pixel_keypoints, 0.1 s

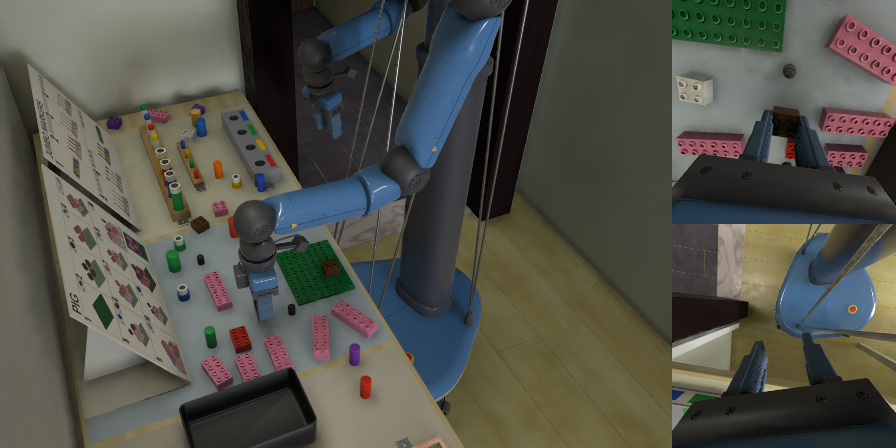R -19 -246 1730, 14 65 75, 68 49 -55, 46. L -144 162 1335, 0 75 66, 31 63 -71, 30. Base. Camera 1056, 0 -75 -67

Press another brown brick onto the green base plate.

R485300500483348500501364500 L434524517439594524437584507 B500500500
